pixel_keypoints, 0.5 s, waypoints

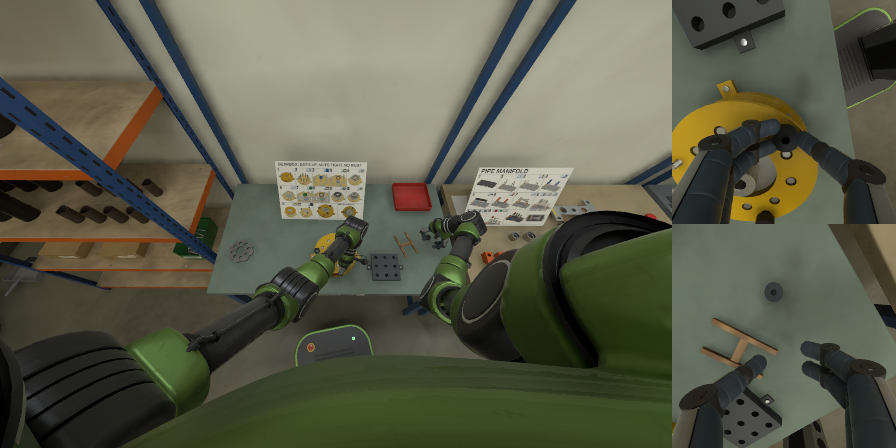R 422 77 1003, 0 50 87, 82 49 -28, 35, tips 0 -27 146, 12 25 147, -12 26 147. L 40 178 960, 0 48 88, -40 80 -44, 16, tips 0 21 143, 12 -12 145, -12 -13 146. Base. Head -11 60. Camera 1827, 0 -50 -87

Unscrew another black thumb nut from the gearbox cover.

R603505500588520498597528502t500500500i500500500m500500500 L509545499510563503506559493t500470485i500523489m500526487 B500500500
